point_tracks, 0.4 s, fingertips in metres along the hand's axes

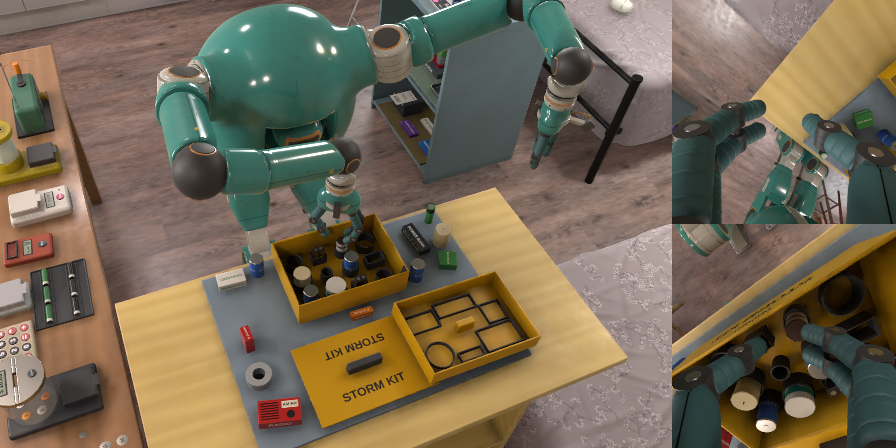R 0 20 1422, -5 64 76, 99 13 -4, 31, tips 0 -24 145, 12 23 146, -12 24 146. L 443 -150 1406, -3 64 77, -47 67 -58, 32, tips 0 25 146, 12 -24 147, -12 -24 147. Base. Camera 1893, 3 -64 -76
0: (338.4, 195.1, 1.331)
1: (323.8, 230.4, 1.423)
2: (346.6, 233.5, 1.421)
3 thumb: (0.000, -0.024, 0.145)
4 index: (0.012, 0.023, 0.146)
5 middle: (-0.012, 0.024, 0.146)
10: (553.6, 111.8, 1.314)
11: (534.1, 161.7, 1.391)
12: (541.1, 147.2, 1.421)
13 thumb: (0.000, 0.025, 0.146)
14 index: (0.012, -0.024, 0.147)
15 middle: (-0.012, -0.024, 0.147)
base: (0.000, 0.000, 0.000)

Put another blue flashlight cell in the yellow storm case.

0: (306.6, 190.9, 1.287)
1: (292.7, 223.2, 1.386)
2: (316.2, 232.1, 1.376)
3 thumb: (0.000, -0.026, 0.146)
4 index: (0.012, 0.026, 0.146)
5 middle: (-0.012, 0.025, 0.146)
10: (553.3, 111.6, 1.314)
11: (533.9, 161.5, 1.390)
12: (540.9, 147.1, 1.420)
